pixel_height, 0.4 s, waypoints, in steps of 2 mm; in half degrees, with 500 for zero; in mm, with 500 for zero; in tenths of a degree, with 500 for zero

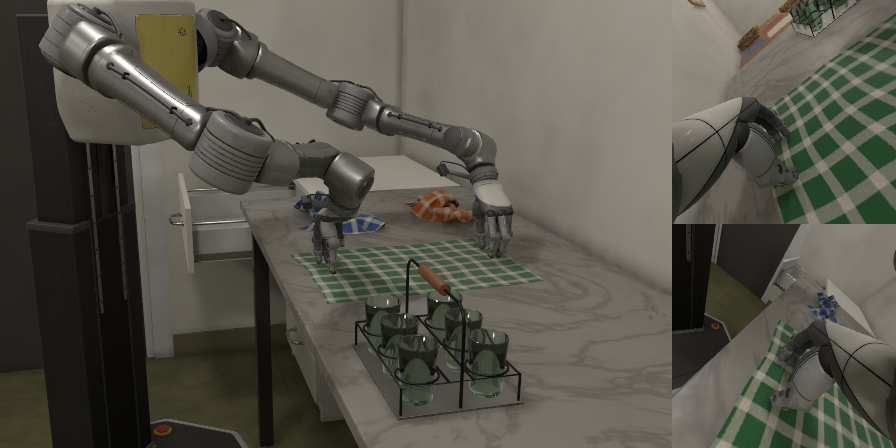R -20 490 1489, -1 100 2, -27 -2 96, 50, tips 13 18 134, 25 84 136, 7 84 135, -11 43 71. L 336 488 1586, 1 100 -2, -27 2 96, 50, tips 13 -18 134, 25 -83 135, 7 -84 135, -11 -43 72. Base. Camera 1319, 0 26 96, 100 0 0

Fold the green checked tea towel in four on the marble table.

R326262413500500500499t500500500i500500500m500500500r500500501 L487248413500500500501t500500500i500500500m500500500r500499500 B500500500
